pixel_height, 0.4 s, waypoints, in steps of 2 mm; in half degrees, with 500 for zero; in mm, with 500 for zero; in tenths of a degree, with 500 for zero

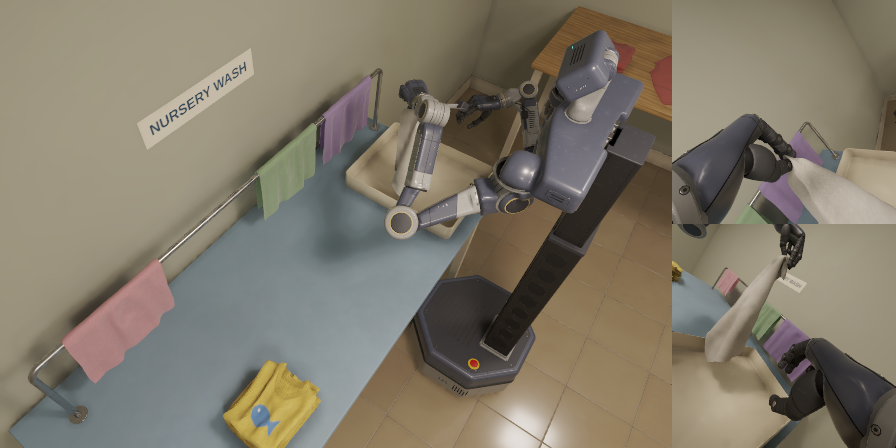R 508 1176 1395, -56 82 -9, -81 -57 -14, 42, tips 15 19 124, 23 75 125, 6 75 125, -10 40 66, -22 39 60. L 262 955 1224, -9 86 49, 14 50 -85, 0, tips 14 -37 125, 25 -47 125, 9 -50 127, -10 -43 56, -22 -42 51. Base. Camera 2218, 2 79 61, 100 -3 0

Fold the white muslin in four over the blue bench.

R465120526500495500501t500500500i500500500m500500500r500500500l500500500 L422097646504500500500t503480493i497507497m497509495r500500500l500500500 B500500500
